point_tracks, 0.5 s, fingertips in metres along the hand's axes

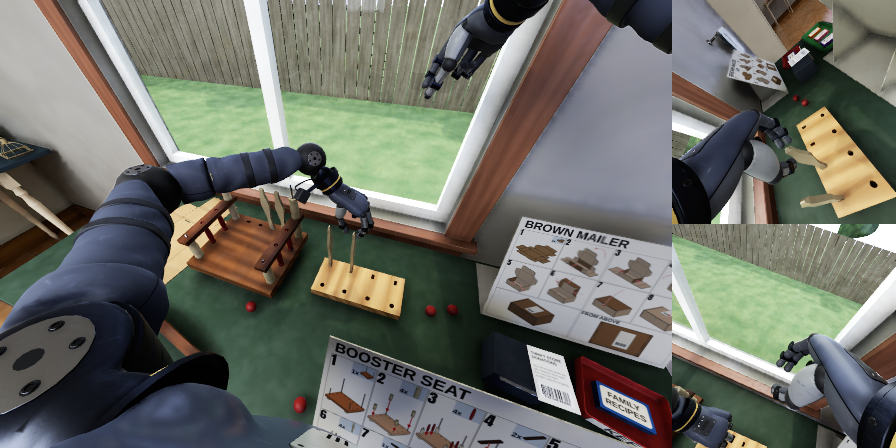R 181 -261 434, -36 54 76, 31 -70 64, 26, tips 15 26 124, 24 67 125, 6 67 125, -10 40 66, -21 39 60. L 46 19 624, 5 71 70, -95 -18 26, 23, tips 15 -28 124, 23 -66 125, 7 -66 125, -10 -40 66, -21 -39 59. Base. Head 24 46. Camera 679, 0 -70 -71
0: (484.4, 6.1, 0.343)
1: (429.7, 89.6, 0.420)
2: (430.6, 81.9, 0.449)
3 thumb: (0.015, 0.026, 0.124)
4 index: (0.024, 0.067, 0.125)
5 middle: (0.006, 0.067, 0.125)
6 ring: (-0.010, 0.040, 0.066)
7 little: (-0.021, 0.039, 0.060)
10: (351.9, 195.1, 0.540)
11: (344.4, 228.5, 0.629)
12: (359.6, 231.5, 0.618)
13 thumb: (0.015, -0.028, 0.124)
14 index: (0.023, -0.066, 0.125)
15 middle: (0.007, -0.066, 0.125)
16 ring: (-0.010, -0.040, 0.066)
17 little: (-0.021, -0.039, 0.059)
base: (0.000, 0.000, 0.000)
head: (0.426, 0.796)

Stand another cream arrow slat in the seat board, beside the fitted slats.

0: (484.1, 6.3, 0.343)
1: (429.4, 89.7, 0.420)
2: (430.4, 82.0, 0.450)
3 thumb: (0.015, 0.025, 0.124)
5 middle: (0.006, 0.068, 0.125)
10: (352.2, 204.9, 0.560)
11: (345.0, 235.9, 0.650)
12: (359.6, 238.9, 0.639)
17 little: (-0.021, -0.040, 0.059)
base: (0.000, 0.000, -0.001)
